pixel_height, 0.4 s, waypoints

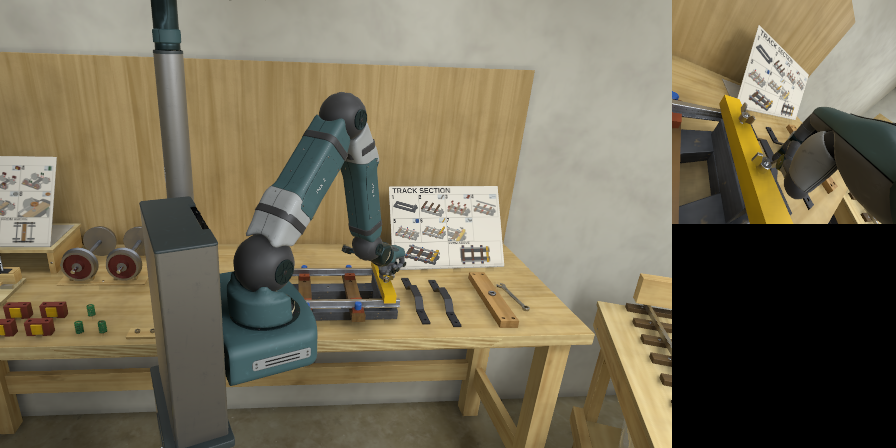R 192 654 1255, 15 94 29, 65 -32 69, 0, tips 21 44 80, 17 46 124, 6 44 75. Base. Camera 781, 1 37 93, 100 -4 0

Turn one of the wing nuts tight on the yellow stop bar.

R383277128500498500500t500500500i499503501m500499500 B500500500
